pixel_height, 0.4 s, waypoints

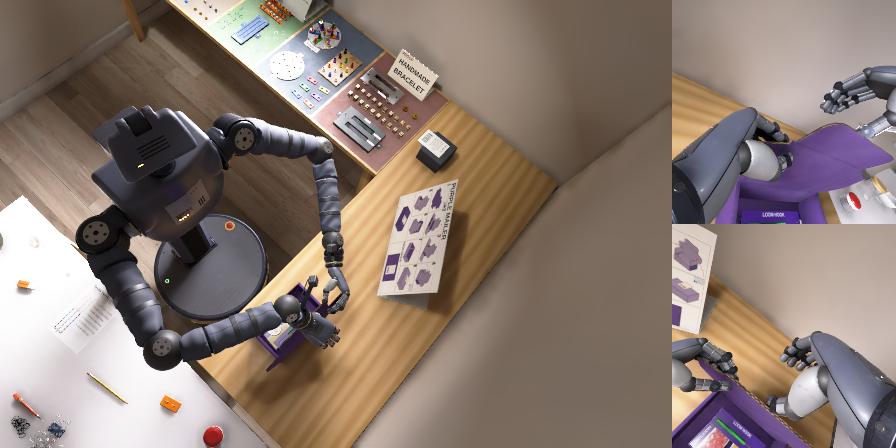R 103 1408 198, 6 99 13, 86 2 -51, 52, tips 15 14 124, 21 81 125, 4 81 125, -13 82 121, -28 84 109. L 120 1490 265, -53 24 -81, -84 0 55, 0, tips 16 -42 122, 21 -55 124, 4 -57 124, -13 -58 122, -28 -61 109. Base. Camera 1683, 10 93 35, 99 -10 0

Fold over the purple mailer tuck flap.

R312317242508500513503t500497501i500500500m500500500r500500500l500500500 L326308193500500500500t502485494i500506497m500501499r500503499l500501500 B500500500
